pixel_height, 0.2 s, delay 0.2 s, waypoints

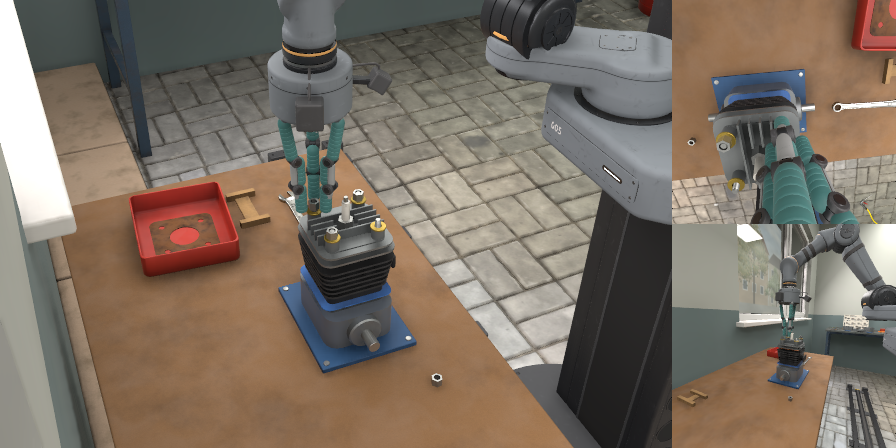R -31 654 914, 0 100 0, -87 0 49, 21. Base. Camera 852, 0 61 80, 100 0 0

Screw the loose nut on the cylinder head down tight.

R313196199500447500500 B500500500
